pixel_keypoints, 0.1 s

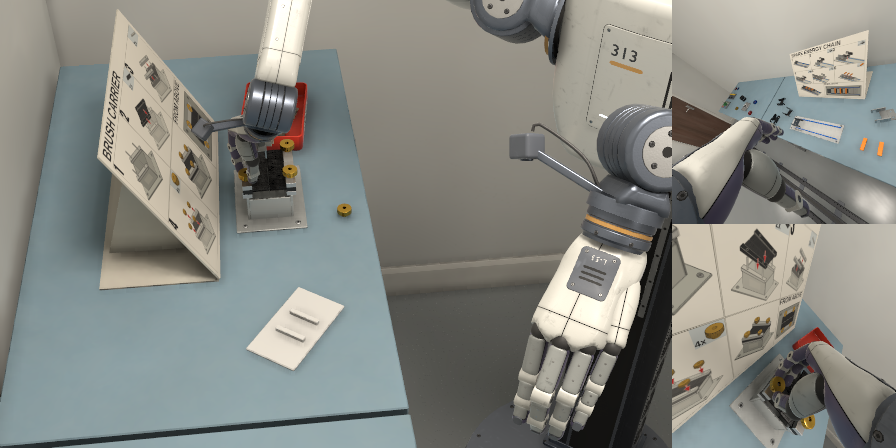R -146 -89 1670, 2 74 67, -38 -61 69, 15, tips 14 31 123, 24 64 125, 6 59 124, -10 43 56, -22 42 51. L 199 135 918, 1 75 66, 52 -57 63, 96, tips 15 12 123, 21 -106 124, 4 -106 125, -13 -107 122, -28 -104 102. Camera 1998, -1 -75 -66

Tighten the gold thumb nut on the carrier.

R405332500413425503409415497t510514496i497489496m500499500r500499500l500500500 L734578500738657500690782500
